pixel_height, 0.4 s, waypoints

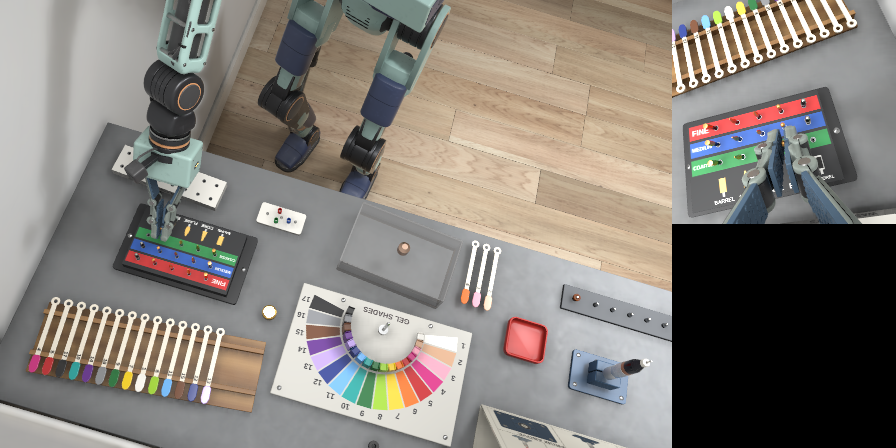R -185 1079 409, -13 87 -48, -97 0 26, 4. Base. Camera 1161, 11 92 37, 99 -11 0

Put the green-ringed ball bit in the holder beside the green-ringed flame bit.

R162229070500500500496 B500500500
